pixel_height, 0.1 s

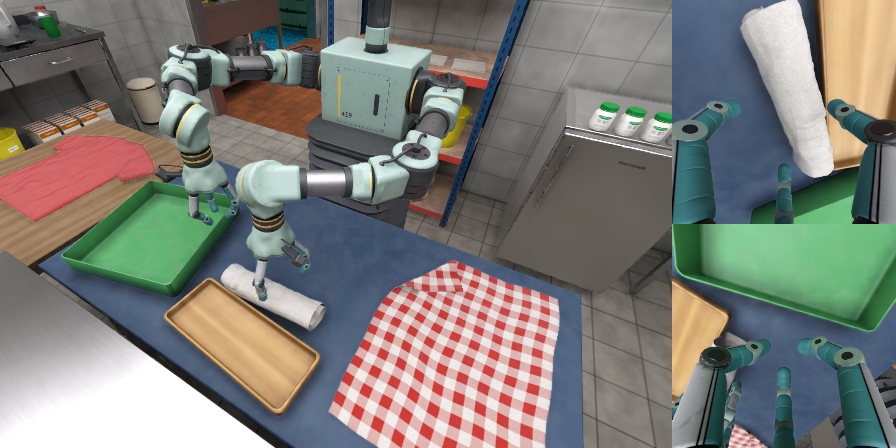R -282 512 561, 0 100 0, 49 0 87, 36, tips 0 -26 147, 22 13 147, -22 13 147. L -128 564 423, -3 100 -5, -28 -6 -96, 108, tips 0 62 147, 53 -30 147, -55 -31 147. Base. Camera 647, 1 70 72, 100 -1 0

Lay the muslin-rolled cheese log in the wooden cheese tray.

R216213134500500500501t500500500i500500500m499501500 L275270082497521500501t500500500i500500500m501500500 B500500500
